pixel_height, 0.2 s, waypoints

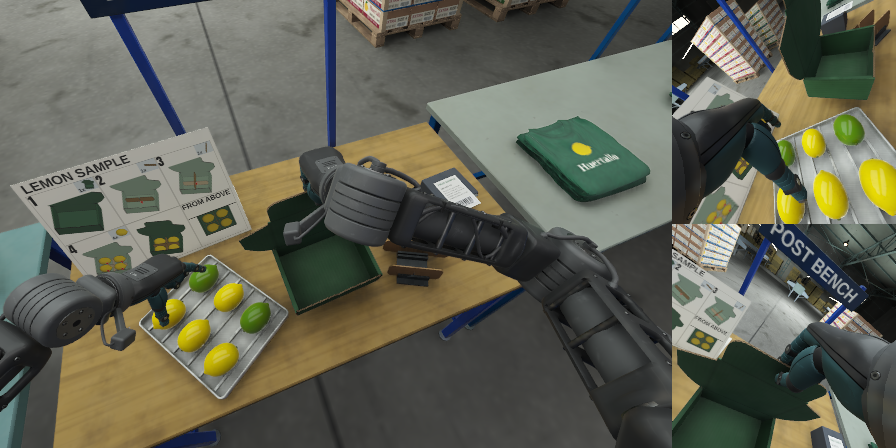R -36 411 336, -9 96 27, -33 -29 90, 0, tips 15 39 124, 25 51 126, 6 53 125, -10 42 57. L -302 571 213, 0 100 1, -39 1 -92, 72, tips 15 12 123, 15 -105 124, 6 -44 75, -10 -40 66. Camera 728, 0 83 55, 100 0 0

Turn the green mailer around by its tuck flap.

R311190286499497499500t502514495i498493498m499494497r500500500 L183292156500500500501t500500500i500500501m500500500r500500500
